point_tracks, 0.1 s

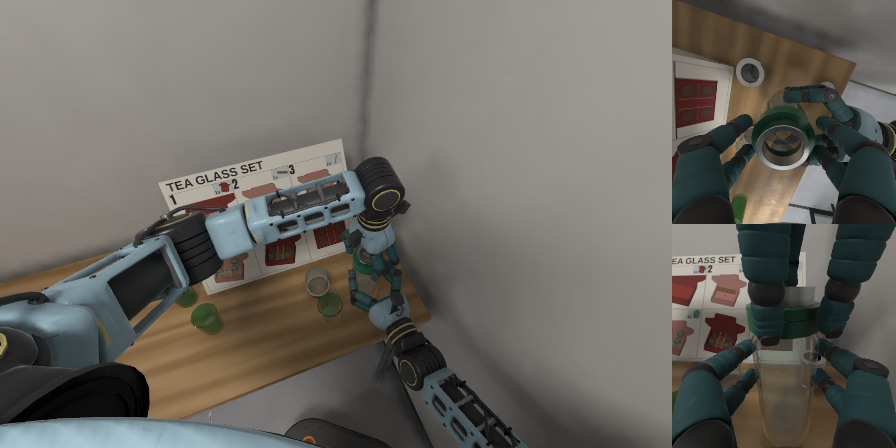R 71 112 696, -41 -70 59, 91 -33 24, 59, tips 18 -36 130, 19 39 131, -19 39 131, -19 -36 131. L 70 73 651, 1 61 80, 60 63 -49, 65, tips 18 41 131, 19 -41 131, -19 -41 131, -19 41 131. Base. Head 16 52. Camera 722, -2 -61 -80
0: (393.0, 318.0, 0.625)
1: (350.5, 278.2, 0.686)
2: (380.9, 265.6, 0.705)
3: (0.018, -0.036, 0.130)
4: (0.019, 0.039, 0.131)
5: (-0.019, 0.039, 0.131)
6: (-0.019, -0.036, 0.131)
10: (372.0, 223.0, 0.556)
11: (380.6, 270.9, 0.630)
12: (354.9, 243.6, 0.672)
13: (0.018, 0.041, 0.131)
14: (0.019, -0.041, 0.131)
15: (-0.019, -0.041, 0.131)
16: (-0.019, 0.041, 0.131)
base: (0.000, 0.000, 0.000)
head: (0.284, 0.907)

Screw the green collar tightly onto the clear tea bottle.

0: (392.9, 318.0, 0.625)
1: (353.3, 277.0, 0.688)
2: (378.1, 266.8, 0.703)
3: (0.018, -0.010, 0.124)
4: (0.019, -0.001, 0.119)
5: (-0.019, -0.002, 0.118)
6: (-0.019, 0.003, 0.117)
10: (371.8, 223.0, 0.555)
11: (383.1, 264.9, 0.638)
12: (352.6, 249.2, 0.663)
13: (0.018, 0.035, 0.131)
14: (0.019, -0.036, 0.131)
15: (-0.019, -0.036, 0.131)
16: (-0.019, 0.036, 0.131)
